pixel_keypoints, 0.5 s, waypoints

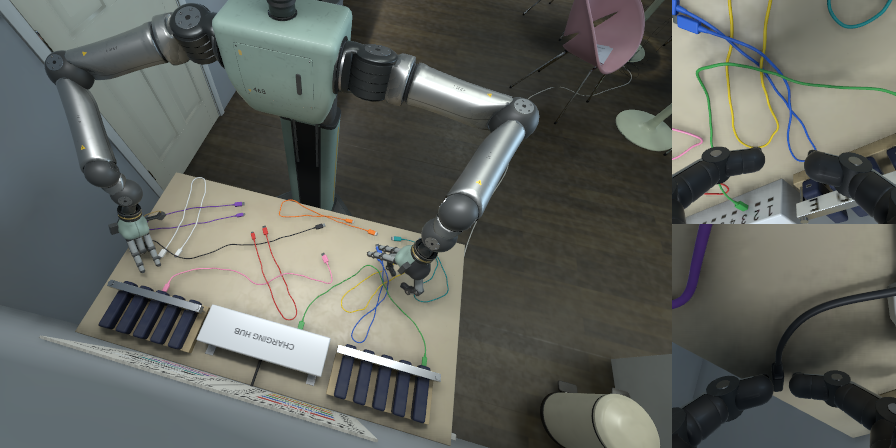R -653 81 1003, -30 72 63, 71 61 -36, 10, tips 0 -16 129, 23 97 134, 0 11 130, -23 93 137. L 172 159 861, -24 58 78, 58 73 -36, 25, tips 0 23 129, 23 -103 129, 0 -20 131, -23 -103 129. Base. Camera 966, 5 -46 -89

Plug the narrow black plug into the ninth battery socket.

R297500495299533498305546493t500494500i500504496m500509500r500507494 L579552500566594498554571502t500500500i500500500m500500500r500500500 B500500500
